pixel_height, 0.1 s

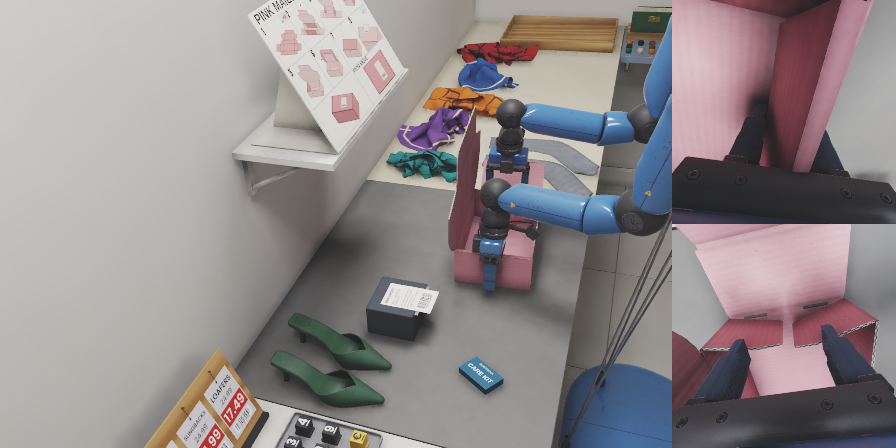R 366 975 1552, -1 100 0, 95 1 -32, 78. L 276 1054 1277, -6 98 -17, -32 -18 -93, 38. Base. Camera 1076, -5 56 83, 100 9 0

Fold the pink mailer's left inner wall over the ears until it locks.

R506190098500500500501 L490282015498500500500
